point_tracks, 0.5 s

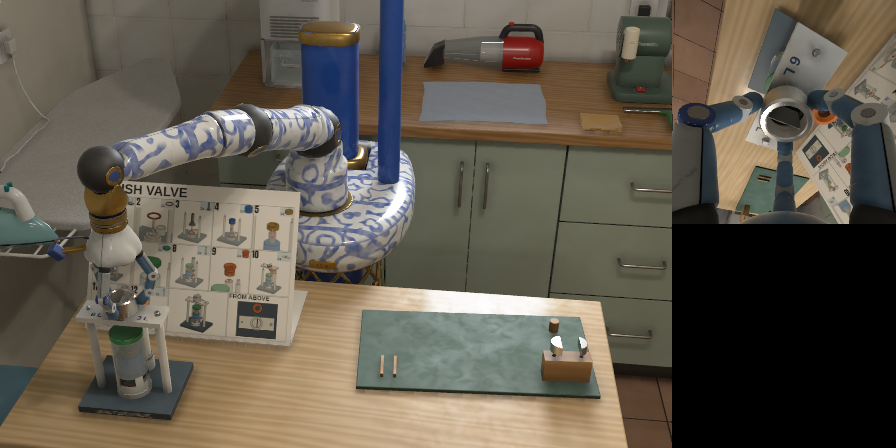R -367 131 1544, 0 86 51, 21 -50 84, 50, tips 0 -32 146, 30 17 146, -28 18 146. Base. Camera 1102, -1 -86 -51
0: (111.1, 239.7, 1.483)
1: (111.3, 311.6, 1.514)
2: (128.3, 288.3, 1.574)
3: (0.000, -0.032, 0.146)
4: (0.030, 0.017, 0.146)
5: (-0.028, 0.018, 0.146)
base: (0.000, 0.000, 0.000)

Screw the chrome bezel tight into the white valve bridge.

0: (111.0, 239.9, 1.484)
1: (129.4, 311.3, 1.516)
2: (110.8, 289.3, 1.572)
3: (0.000, -0.038, 0.146)
4: (0.033, 0.019, 0.146)
5: (-0.032, 0.019, 0.146)
